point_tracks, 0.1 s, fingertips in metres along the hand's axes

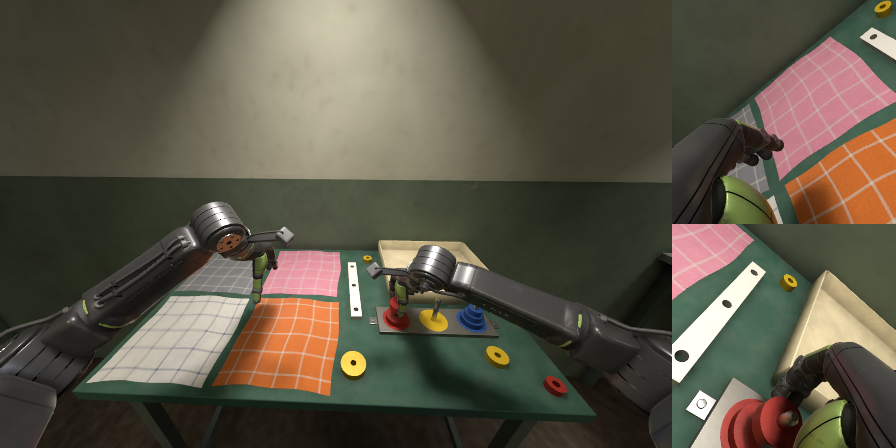R 162 207 584, -1 90 44, 4 -44 90, 36, tips 15 21 124, 24 71 125, 6 72 125, -10 43 56, -22 41 51. L -170 136 540, 0 90 43, -4 43 -90, 96, tips 15 12 123, 21 -106 124, 4 -106 125, -13 -107 122, -28 -104 102. Base. Camera 1310, 0 -90 -44
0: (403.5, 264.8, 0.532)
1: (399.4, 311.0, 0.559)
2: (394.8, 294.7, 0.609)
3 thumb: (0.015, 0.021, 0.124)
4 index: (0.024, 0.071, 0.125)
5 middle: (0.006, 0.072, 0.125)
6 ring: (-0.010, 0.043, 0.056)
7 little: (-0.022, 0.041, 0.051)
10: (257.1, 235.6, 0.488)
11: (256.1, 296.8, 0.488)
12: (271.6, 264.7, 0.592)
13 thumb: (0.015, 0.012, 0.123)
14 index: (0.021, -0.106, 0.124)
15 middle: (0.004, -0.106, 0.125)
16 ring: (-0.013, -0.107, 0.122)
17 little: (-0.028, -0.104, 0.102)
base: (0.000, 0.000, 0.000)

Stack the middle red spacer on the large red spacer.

0: (403.2, 267.2, 0.534)
1: (398.5, 310.7, 0.567)
2: (395.2, 298.7, 0.604)
3 thumb: (0.017, 0.041, 0.120)
4 index: (0.022, 0.063, 0.123)
5 middle: (0.006, 0.062, 0.122)
6 ring: (-0.011, 0.042, 0.056)
7 little: (-0.021, 0.041, 0.051)
10: (257.1, 235.6, 0.488)
11: (256.1, 296.8, 0.488)
12: (271.7, 264.7, 0.593)
